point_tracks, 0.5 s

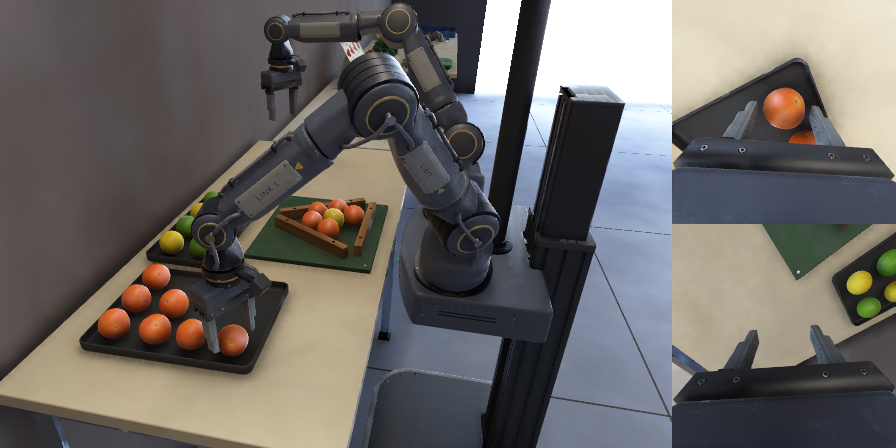R -151 -315 1409, -1 88 48, -68 35 -65, 68. L -185 194 880, 0 88 48, -67 36 -65, 68. Base. Camera 628, 1 -88 -48
0: (280.0, 68.8, 1.351)
1: (293.3, 109.0, 1.437)
2: (270.2, 115.3, 1.381)
10: (223.5, 276.7, 0.822)
11: (210.2, 345.1, 0.851)
12: (250.2, 320.3, 0.908)
base: (0.000, 0.000, 0.000)

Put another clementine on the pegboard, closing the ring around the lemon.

0: (280.1, 68.8, 1.351)
1: (293.3, 109.0, 1.437)
2: (270.3, 115.3, 1.381)
10: (223.5, 276.8, 0.821)
11: (214.2, 342.7, 0.856)
12: (246.4, 322.7, 0.902)
